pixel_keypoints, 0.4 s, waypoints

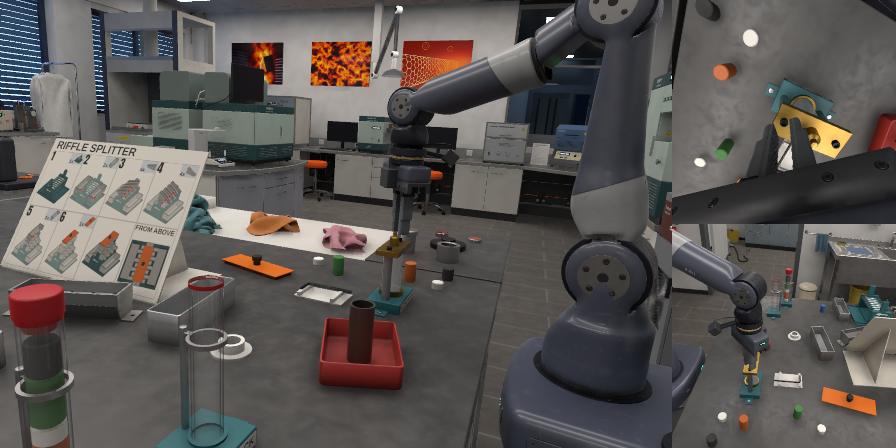R 125 5 904, -6 97 23, 33 23 -92, 16. Base. Camera 341, 5 -97 -22

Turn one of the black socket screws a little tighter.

R568398480553491468571495493 B501500500
